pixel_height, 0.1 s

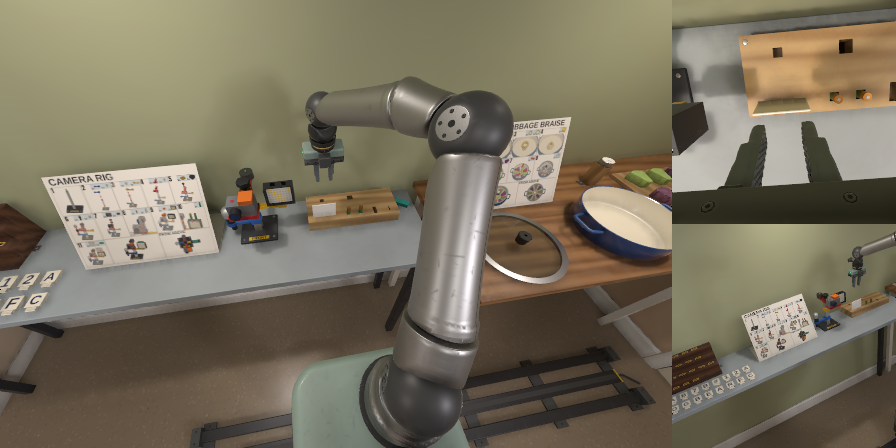R -38 497 613, -2 99 12, 99 0 16, 30. Base. Camera 721, 0 76 64, 100 0 0

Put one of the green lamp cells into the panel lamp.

R336183190495500500500 B500500500
